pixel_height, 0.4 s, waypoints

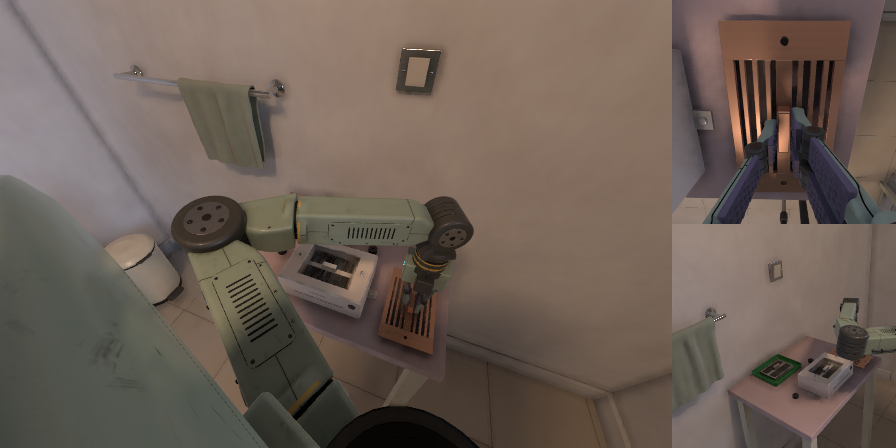R 180 520 297, 0 100 0, 94 0 -35, 13. Base. Camera 555, 0 68 73, 100 0 0

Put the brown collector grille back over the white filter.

R407269136500451500496 B500500500
